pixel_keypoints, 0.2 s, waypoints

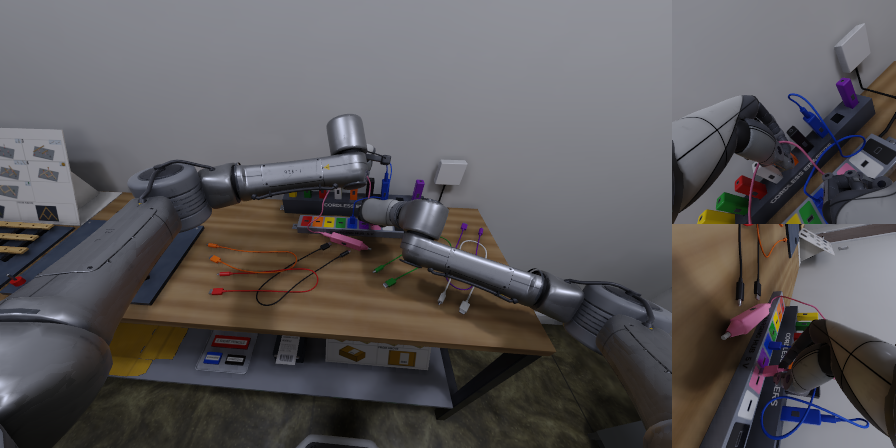R 111 -22 742, 13 -1 99, -97 -22 12, 0, tips 17 41 134, 17 63 135, 7 48 68, -11 46 61. L 83 -130 721, 5 61 79, -33 76 -57, 0, tips 19 -46 122, 20 -56 124, 7 -48 68, -11 -47 60. Base. Head 4 42. Camera 557, 0 -74 -68

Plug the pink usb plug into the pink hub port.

R536486501540490500531487501t500504497i501493497m500499502r500499505 L529380500525437496528429503t502484492i504517489m500500502r500501501 B500500500 E496500
